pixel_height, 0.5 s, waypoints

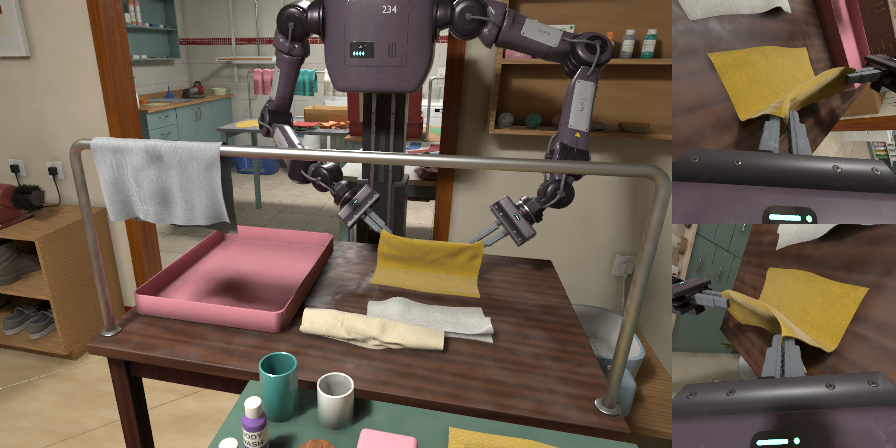R 124 421 1060, 71 58 -40, -70 65 -30, 2. L 336 428 1005, -81 59 -3, -49 -65 58, 9. Base. Camera 510, 0 35 94, 100 0 0

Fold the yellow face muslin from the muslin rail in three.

R384238083519519495498 L476249078519481496496 B500500500
